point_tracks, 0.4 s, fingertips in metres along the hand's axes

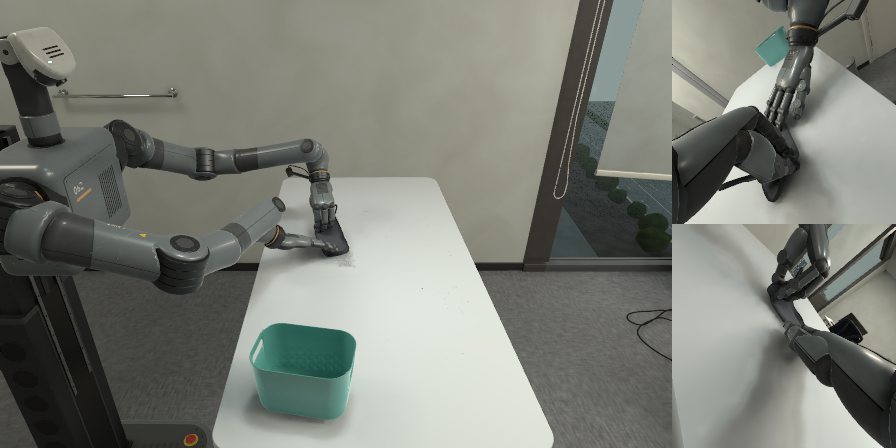R -93 124 1322, 22 87 43, 81 -41 42, 29, tips 58 103 74, 33 143 96, 6 154 101, -22 144 97. L -50 9 1424, 2 92 39, -22 -38 90, 0, tips 16 -33 124, 24 -51 125, 6 -49 126, -13 -48 121. Camera 711, -1 -88 -47
0: (291.5, 229.8, 1.270)
1: (295.1, 270.3, 1.311)
2: (309.6, 262.6, 1.332)
3 thumb: (0.058, 0.103, 0.074)
4 index: (0.033, 0.143, 0.096)
5 middle: (0.006, 0.154, 0.101)
6 ring: (-0.022, 0.144, 0.097)
10: (317.2, 188.7, 1.378)
11: (317.9, 224.6, 1.433)
12: (319.2, 227.1, 1.415)
13 thumb: (0.016, -0.033, 0.124)
14 index: (0.024, -0.051, 0.125)
15 middle: (0.006, -0.049, 0.126)
16 ring: (-0.013, -0.048, 0.121)

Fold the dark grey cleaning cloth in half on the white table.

0: (291.8, 230.2, 1.270)
1: (295.4, 270.6, 1.312)
2: (309.4, 263.3, 1.332)
4 index: (0.033, 0.141, 0.098)
5 middle: (0.006, 0.153, 0.102)
10: (322.4, 187.2, 1.289)
11: (320.2, 216.6, 1.378)
12: (321.5, 221.2, 1.364)
13 thumb: (0.021, -0.070, 0.107)
14 index: (0.022, -0.031, 0.115)
15 middle: (0.006, -0.038, 0.118)
16 ring: (-0.012, -0.048, 0.121)
